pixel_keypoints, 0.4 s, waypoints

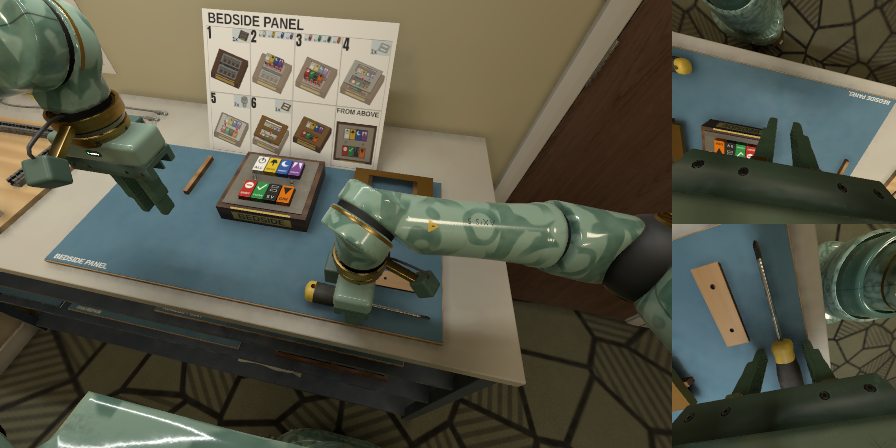R 31 124 474, 0 61 79, -22 77 -60, 49. L -259 -30 419, 2 62 79, -98 -16 15, 20. Base. Head 12 52. Camera 474, 0 -62 -79

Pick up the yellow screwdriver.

R523555487521597469516625515 L288310401346432440366449383 B500500500
